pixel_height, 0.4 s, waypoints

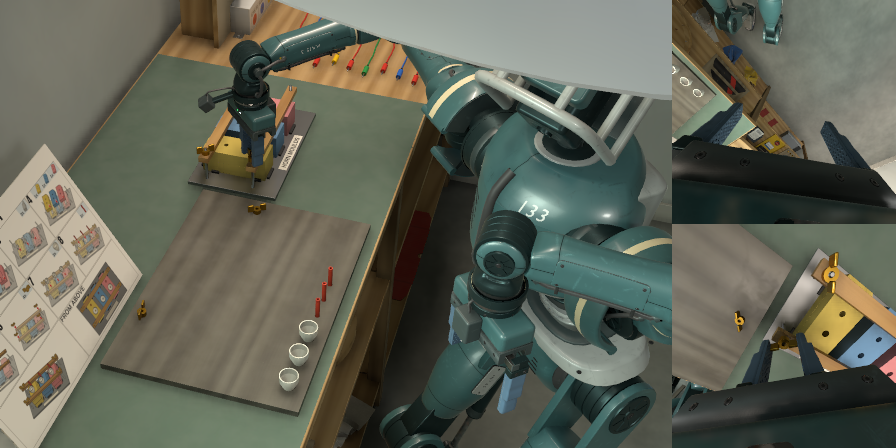R -118 1242 1598, 0 100 0, -50 0 86, 35. L 216 991 855, 0 100 0, 42 0 -91, 110. Base. Camera 1336, 2 66 75, 100 -4 0

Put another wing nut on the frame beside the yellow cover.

R251154091500502500465 B500500500
